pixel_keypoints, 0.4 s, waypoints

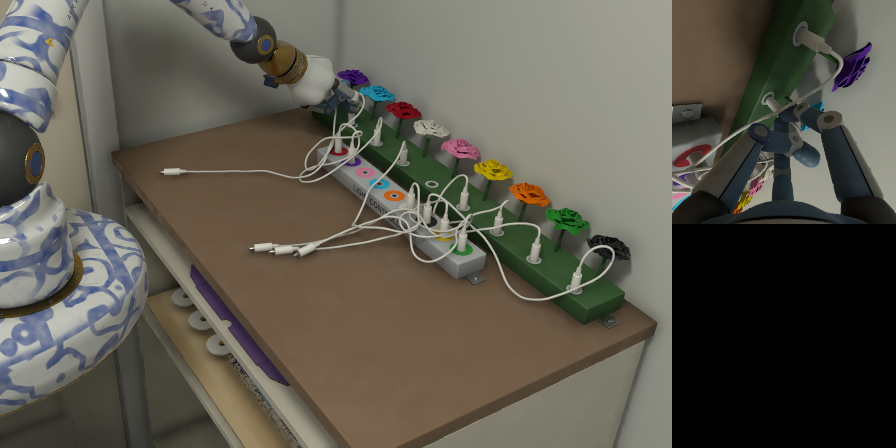R 23 -211 1531, 61 32 72, 59 -80 -15, 12, tips 0 29 102, 7 0 142, -7 0 142. Base. Camera 1585, 4 -83 -55

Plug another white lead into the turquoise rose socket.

R469289505504347505518319505t500500500i480494486m520495486 B500500500
